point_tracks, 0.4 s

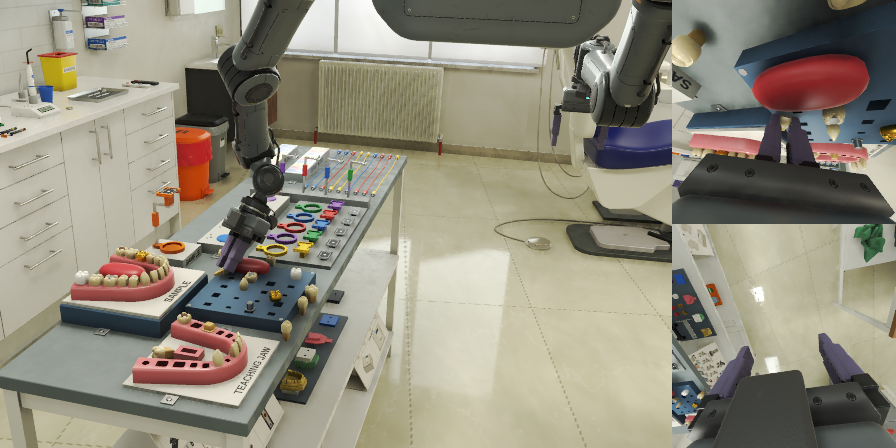R 566 -193 1582, -3 93 37, 97 11 -22, 94. L -242 90 1494, -43 90 -10, 73 28 -62, 14. Base. Camera 690, 3 -93 -37
0: (584.7, 89.5, 1.539)
1: (551.2, 138.7, 1.595)
2: (602.1, 142.9, 1.570)
10: (249.8, 215.0, 1.507)
11: (230.6, 265.9, 1.484)
12: (221.0, 261.1, 1.505)
base: (0.000, 0.000, 0.000)

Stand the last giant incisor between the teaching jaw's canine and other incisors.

0: (584.5, 89.6, 1.539)
1: (550.9, 138.8, 1.595)
2: (601.8, 143.0, 1.570)
10: (255.9, 212.5, 1.471)
11: (233.1, 263.3, 1.467)
12: (222.4, 256.4, 1.475)
